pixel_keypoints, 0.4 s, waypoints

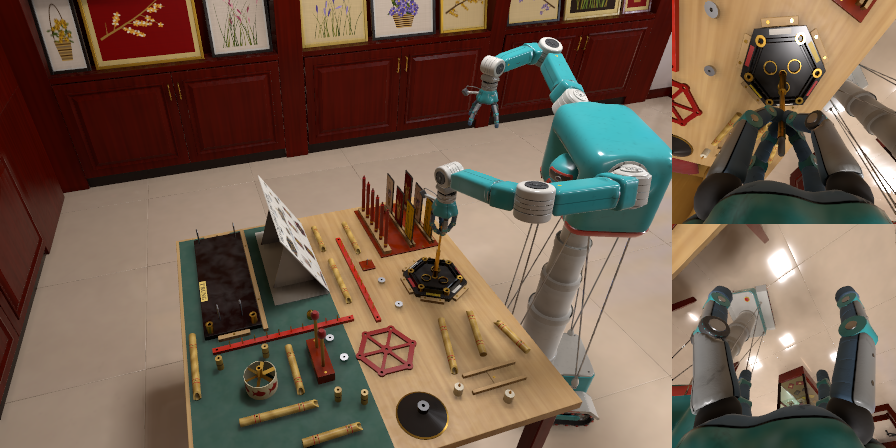R 598 -426 1961, 2 81 59, 86 -31 40, 126, tips 0 -73 123, 72 0 123, 0 72 123, -72 0 123. L 347 23 1585, 2 80 60, 2 -60 80, 0, tips 0 5 122, 9 0 123, 0 -8 122, -5 0 122. Base. Camera 1178, -2 -80 -59

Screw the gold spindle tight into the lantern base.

R650299500632348500658336500r500500500 L608464499606507496601511501t501474479i461500462m501537465r534500465 B499500500
